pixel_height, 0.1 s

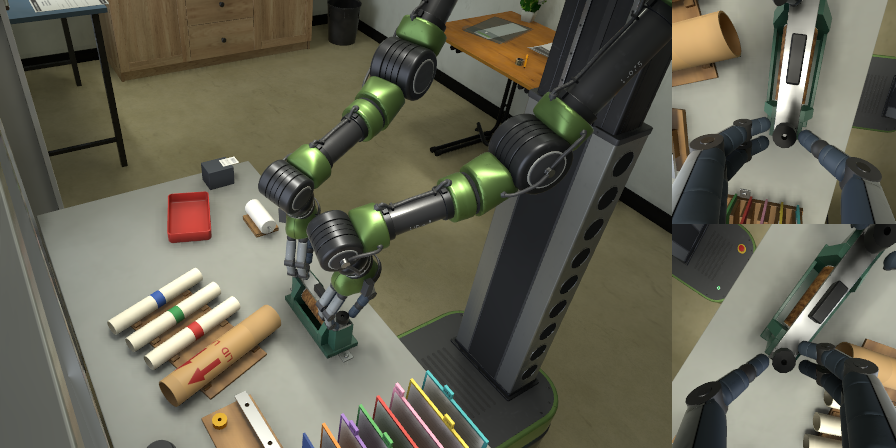R -12 823 868, 7 99 -10, -29 -8 -96, 31, tips 0 -25 145, 12 23 147, -12 23 146. L 67 824 737, -13 99 4, 83 8 56, 30, tips 0 24 145, 12 -23 146, -12 -23 147. Base. Camera 921, 4 63 77, 100 -7 0

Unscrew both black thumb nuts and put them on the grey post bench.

R303264098500578499501t500499500m500501500 L342314098500579499501t500500500i500500500m500500500 B500500500
